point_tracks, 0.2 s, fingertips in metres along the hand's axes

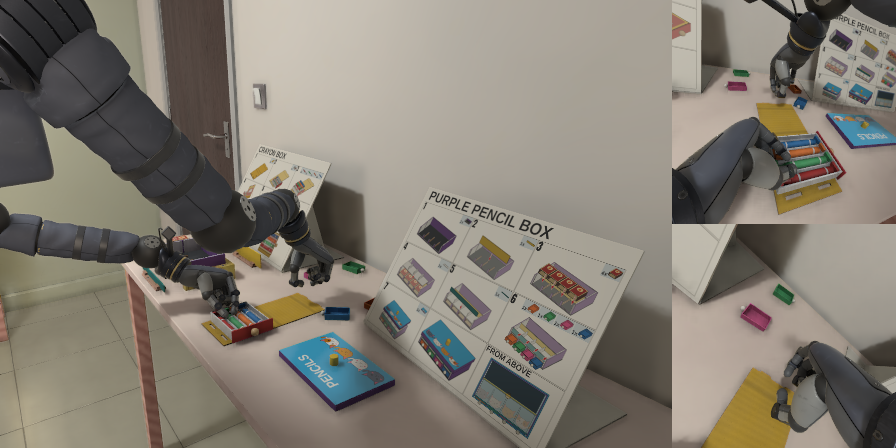R -67 148 1118, -14 97 18, 78 -1 63, 10, tips 17 29 106, 18 64 108, 6 43 74, -10 40 66, -21 39 60. L -228 186 1036, 48 79 -39, -79 19 -58, 0, tips 18 -34 125, 17 -55 124, 6 -44 66, -10 -42 58, -22 -41 53. Base. Camera 506, 0 -96 -29
0: (312.9, 237.0, 1.096)
1: (300.8, 287.9, 1.109)
2: (311.2, 286.8, 1.127)
3 thumb: (0.017, 0.029, 0.106)
4 index: (0.018, 0.064, 0.108)
5 middle: (0.006, 0.043, 0.074)
6 ring: (-0.010, 0.040, 0.066)
7 little: (-0.021, 0.039, 0.060)
10: (207.7, 263.8, 1.084)
11: (224.1, 311.2, 1.030)
12: (232.9, 308.4, 1.042)
13 thumb: (0.018, -0.034, 0.125)
14 index: (0.017, -0.055, 0.124)
15 middle: (0.006, -0.044, 0.066)
16 ring: (-0.010, -0.042, 0.058)
17 little: (-0.022, -0.041, 0.053)
base: (0.000, 0.000, 0.000)

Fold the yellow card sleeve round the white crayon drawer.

0: (313.9, 239.1, 1.100)
1: (302.1, 289.8, 1.113)
2: (312.3, 288.6, 1.131)
3 thumb: (0.017, 0.028, 0.106)
4 index: (0.017, 0.064, 0.108)
5 middle: (0.006, 0.044, 0.074)
7 little: (-0.020, 0.039, 0.060)
10: (207.7, 265.7, 1.085)
11: (223.9, 313.3, 1.032)
12: (232.5, 310.6, 1.043)
13 thumb: (0.015, -0.043, 0.123)
14 index: (0.017, -0.051, 0.123)
15 middle: (0.006, -0.044, 0.067)
16 ring: (-0.010, -0.042, 0.059)
17 little: (-0.021, -0.040, 0.054)
